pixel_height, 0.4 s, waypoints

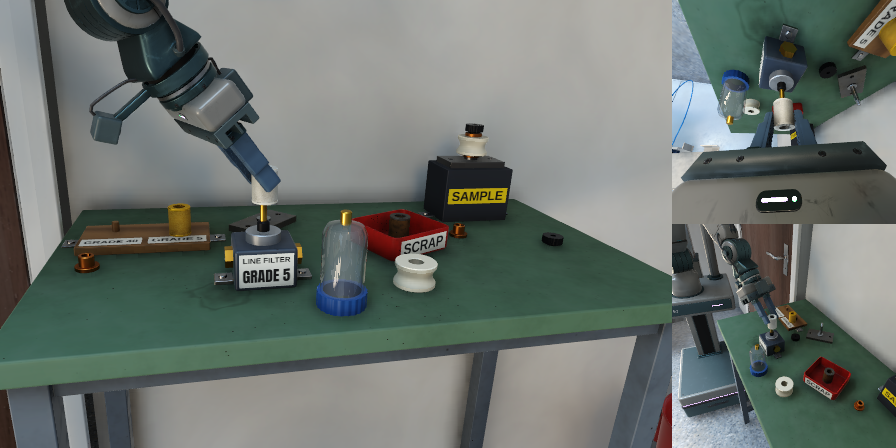R -80 137 575, 51 78 36, -58 0 82, 28. Camera 266, 1 32 95, 100 -5 0

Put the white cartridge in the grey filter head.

R258189110500500500490
